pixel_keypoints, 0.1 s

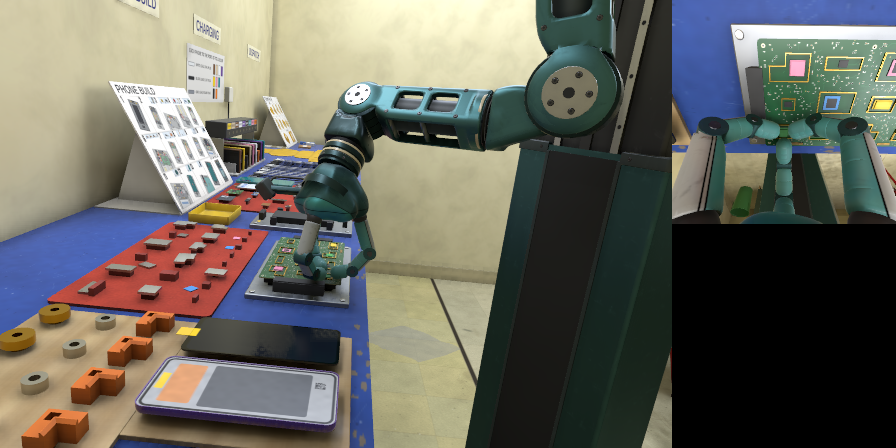R -15 76 652, -8 96 25, 53 -17 83, 13, tips 0 -15 136, 13 7 136, -13 7 136. Base. Camera 262, 9 -96 -25

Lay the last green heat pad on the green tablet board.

R496455500481584497496574503t500498501i501501500m499501501 B500500500
